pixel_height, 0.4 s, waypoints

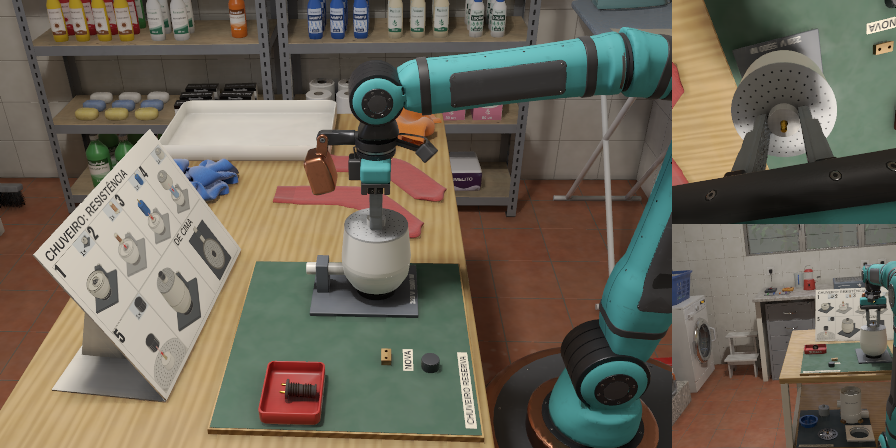R 49 632 1039, 0 100 0, -7 0 -100, 31. Camera 805, -2 53 85, 100 3 0

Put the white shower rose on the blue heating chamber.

R375216172500500500517
